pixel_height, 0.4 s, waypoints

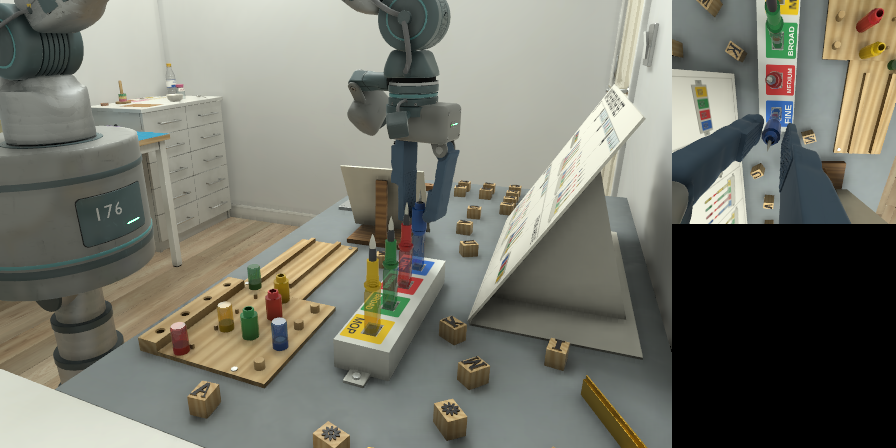R 99 218 652, 1 100 1, -77 0 64, 27. Base. Camera 336, -1 34 94, 100 2 0

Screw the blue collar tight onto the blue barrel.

R410211118499463501500 B501499501
